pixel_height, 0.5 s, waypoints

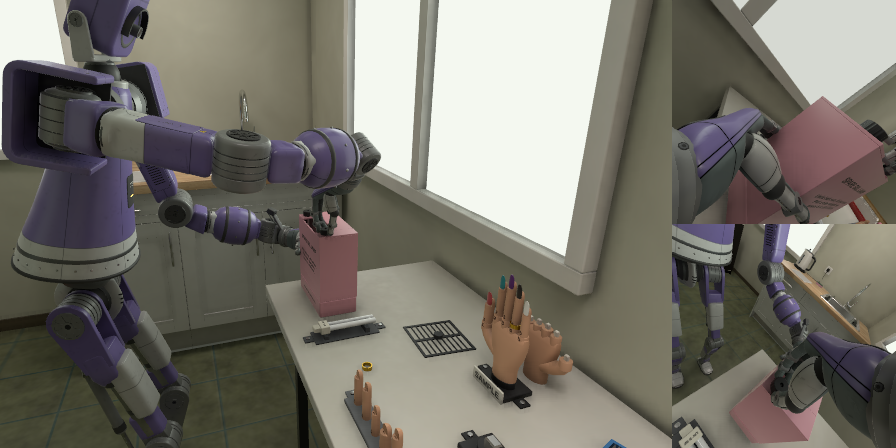R -25 370 1032, 0 100 1, -61 -1 79, 18, tips 16 28 124, 25 61 126, 7 61 125, -10 42 56. L -48 493 1193, 32 8 -94, -95 0 -32, 96, tips 15 15 122, 21 -107 124, 4 -99 125, -13 -99 123. Base. Camera 607, 0 33 94, 100 0 0

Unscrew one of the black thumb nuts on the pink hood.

R325227237499575500508t500495500i500504500m500504500r500500501 L318248113500500500492t502470505i499515504m500509500r500502500 B500500500
